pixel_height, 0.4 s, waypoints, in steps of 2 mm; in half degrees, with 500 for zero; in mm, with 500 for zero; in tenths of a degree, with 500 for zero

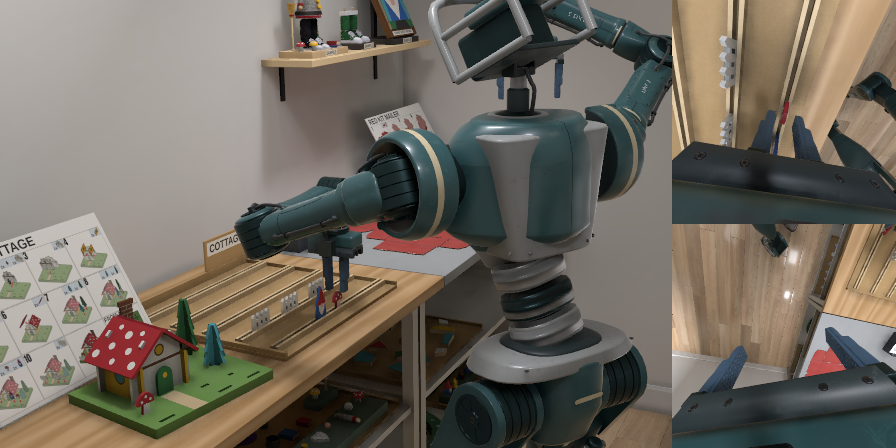R 414 252 1992, 0 100 1, -100 0 8, 110. L -20 639 1868, 0 100 0, 87 0 -50, 25. Base. Camera 1510, -1 26 97, 100 3 0

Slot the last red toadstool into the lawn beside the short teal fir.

R528092629 L336295424500500500500 B500500500
